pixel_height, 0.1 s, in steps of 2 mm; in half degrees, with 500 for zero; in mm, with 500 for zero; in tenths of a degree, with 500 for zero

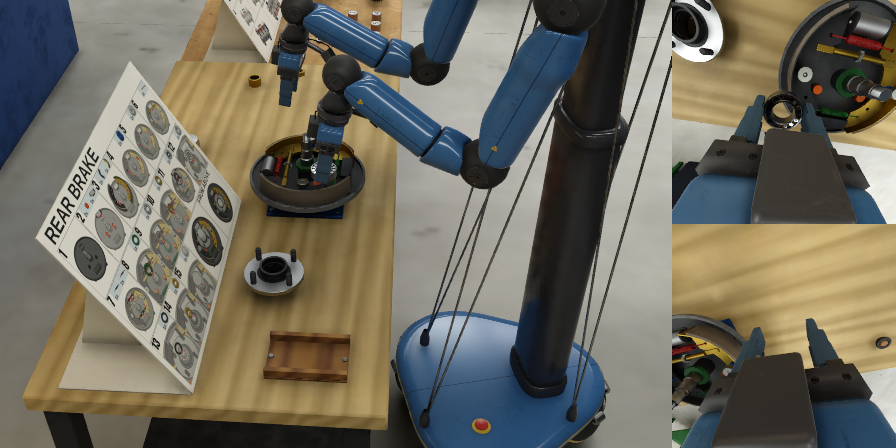R -124 1043 1788, -14 99 3, 17 0 99, 60. L -36 1021 1444, -18 98 1, 7 1 100, 53. Base. Camera 2038, -1 63 78, 100 1 0

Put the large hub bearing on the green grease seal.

R287092498500500500500 L314142524502500501490 B500500500
